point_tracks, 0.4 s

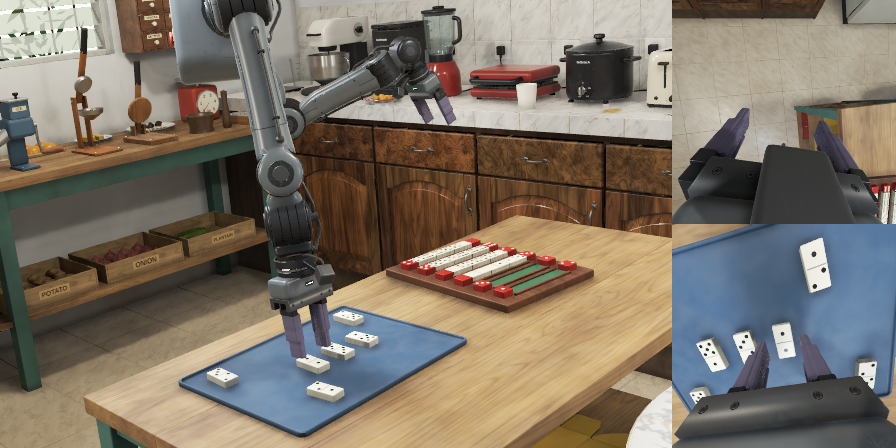R -42 198 1433, 16 97 19, -72 25 -65, 44. L 279 -287 2365, 47 80 37, 48 12 -87, 94. Base. Camera 1434, -8 -96 -27
0: (297.0, 273.5, 1.410)
1: (323.7, 337.0, 1.454)
2: (294.8, 350.2, 1.412)
10: (418.8, 78.6, 2.320)
11: (450.4, 117.3, 2.315)
12: (426.0, 116.6, 2.414)
base: (0.000, 0.000, 0.000)

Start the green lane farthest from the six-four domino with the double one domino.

0: (298.0, 278.8, 1.412)
1: (324.0, 342.3, 1.456)
2: (295.4, 355.5, 1.414)
